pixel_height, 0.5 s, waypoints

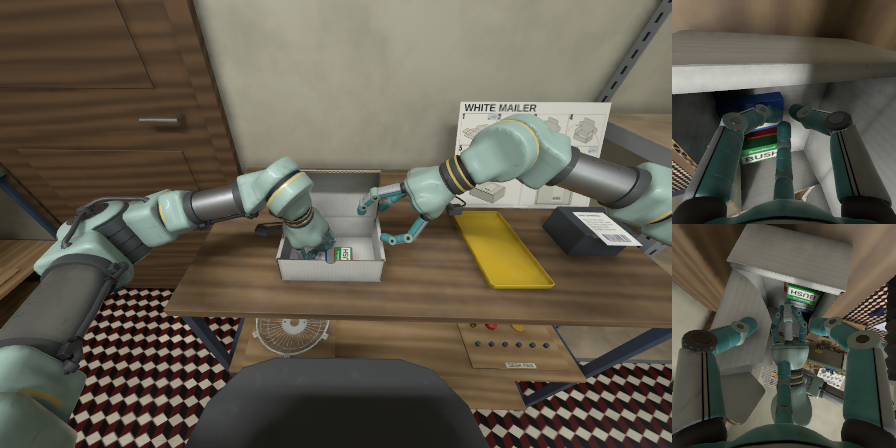R 85 322 380, -66 72 22, -38 -7 -92, 67, tips 0 -42 147, 35 20 146, -36 21 146. L -48 440 405, 15 94 31, -55 -18 82, 11, tips 0 15 147, 9 -5 144, -13 -7 147. Base. Head 1 42. Camera 473, 0 67 75, 100 0 0

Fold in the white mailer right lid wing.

R362214153497510504497t500504499i501500500m500500500 L316249026500500501517t500500500i522488509m499500499 B500500500
